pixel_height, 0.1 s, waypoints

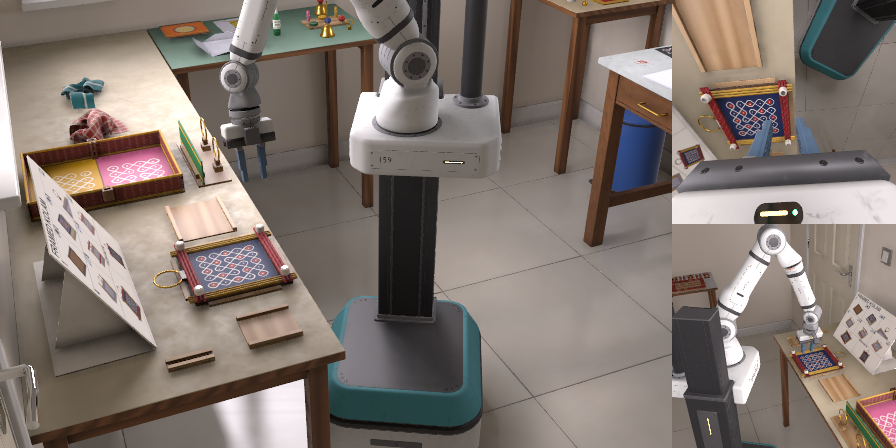R -205 870 1662, 9 97 -22, 93 0 36, 32. Base. Camera 1037, -1 52 86, 100 2 0

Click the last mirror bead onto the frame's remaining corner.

done
